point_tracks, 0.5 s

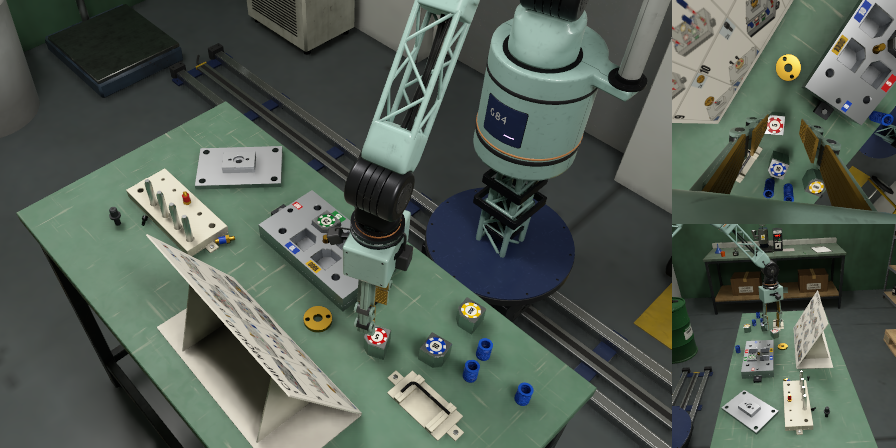R 72 164 1321, 1 65 76, 39 -70 60, 64. Base. Camera 1198, -1 -66 -75
0: (374.3, 270.9, 1.230)
1: (364.6, 325.5, 1.296)
2: (380.0, 291.4, 1.346)
base: (0.000, 0.000, 0.000)

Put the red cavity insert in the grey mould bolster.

0: (379.1, 285.7, 1.227)
1: (369.8, 340.7, 1.291)
2: (383.2, 305.7, 1.343)
